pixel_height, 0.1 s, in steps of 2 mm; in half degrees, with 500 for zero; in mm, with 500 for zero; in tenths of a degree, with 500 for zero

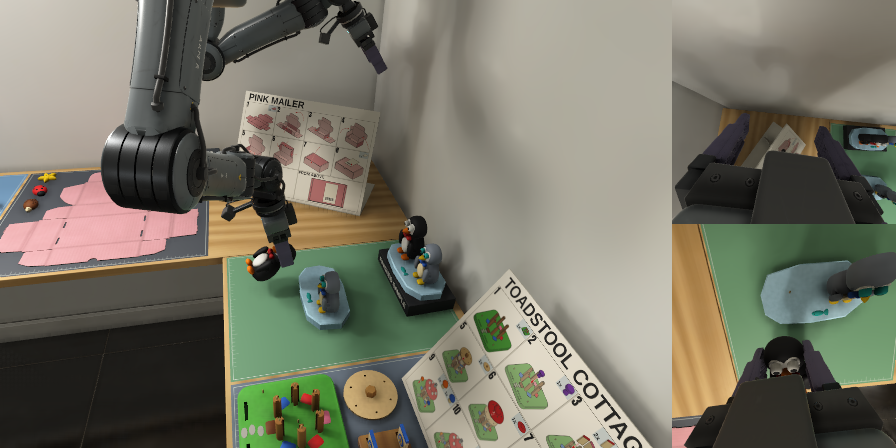R -88 635 755, 19 98 3, 28 -3 -96, 51. L 123 334 1204, 55 83 9, 15 0 -99, 94. Base. Camera 1514, 3 59 81, 100 -5 0

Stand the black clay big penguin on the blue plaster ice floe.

R295247448507502474490 L375061590 B500500500
